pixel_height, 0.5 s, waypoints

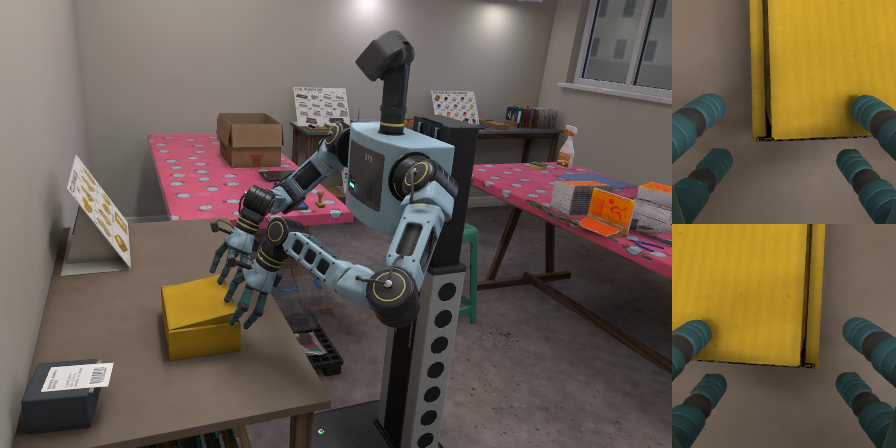R -259 631 1298, -38 88 -27, -41 10 91, 72, tips 18 -48 130, 19 41 131, -19 40 131, -19 -44 131. L -189 630 1115, -47 88 -6, -32 -10 94, 69, tips 19 45 131, 19 -41 131, -19 -40 131, -19 41 131. Base. Camera 729, 2 34 94, 100 -6 0

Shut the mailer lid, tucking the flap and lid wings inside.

R225281078514503488493t500507501i500500500m500500500r500503500 L240317079498497482497t500496500i500500500m500500500r500500500 B500500500
